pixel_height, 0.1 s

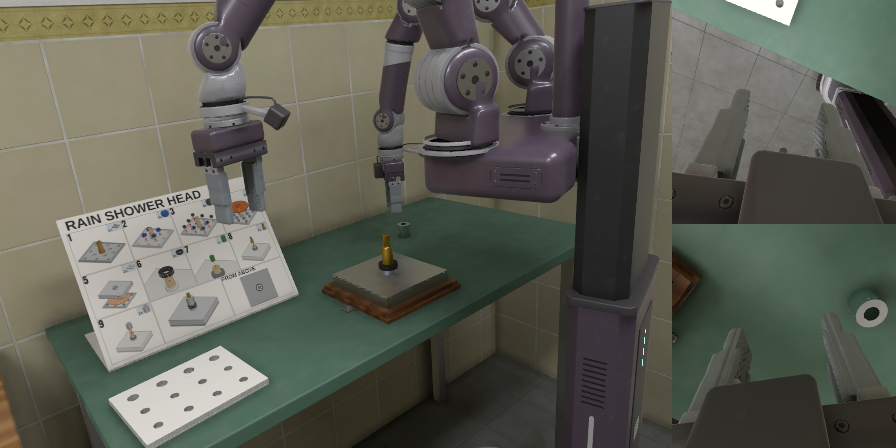R 115 385 1315, -1 100 -1, -5 1 100, 58. L -160 199 734, 1 100 1, 62 -1 79, 52. Base. Camera 510, -3 31 95, 100 10 0

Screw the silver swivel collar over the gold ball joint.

R395206104501484500500 L240208311500500500500 B500500500
